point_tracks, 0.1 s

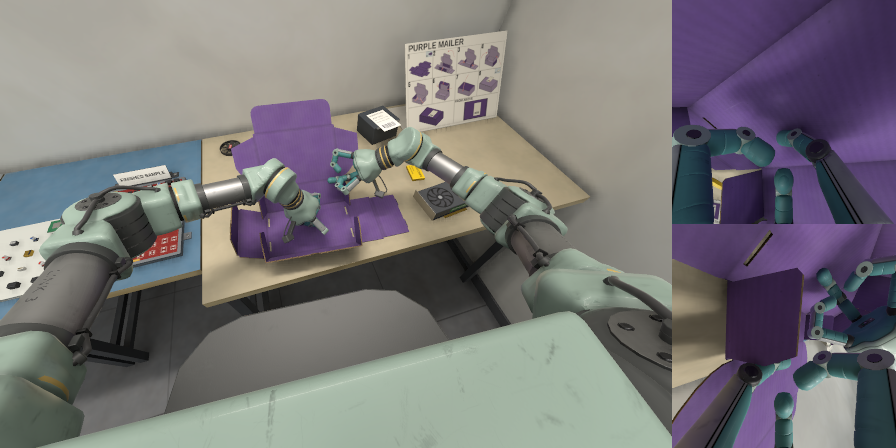R -12 -129 738, -85 27 45, -48 -6 -88, 10, tips 0 0 146, 16 10 109, -17 9 108. L -59 -3 748, 30 38 87, -93 33 18, 10, tips 0 -1 145, 16 -10 108, -17 -10 108. Base. Head -13 55. Camera 629, 0 -57 -82
0: (368.3, 163.4, 0.684)
1: (333.4, 179.9, 0.751)
2: (328.4, 177.8, 0.725)
3: (0.000, 0.000, 0.146)
4: (0.016, 0.010, 0.109)
5: (-0.017, 0.009, 0.108)
10: (297.6, 204.1, 0.643)
11: (310.5, 223.7, 0.751)
12: (319.8, 220.4, 0.745)
13: (0.000, -0.001, 0.145)
14: (0.016, -0.010, 0.108)
15: (-0.017, -0.010, 0.108)
base: (0.000, 0.000, 0.000)
head: (-0.221, 0.964)

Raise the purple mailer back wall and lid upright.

0: (373.6, 170.3, 0.684)
1: (335.5, 188.2, 0.730)
2: (332.2, 185.9, 0.702)
3: (0.000, 0.000, 0.147)
4: (0.017, 0.009, 0.109)
5: (-0.017, 0.010, 0.109)
10: (297.8, 206.9, 0.652)
11: (307.6, 227.0, 0.761)
12: (321.6, 222.2, 0.753)
13: (0.000, 0.024, 0.155)
15: (-0.017, -0.010, 0.109)
head: (-0.219, 0.963)
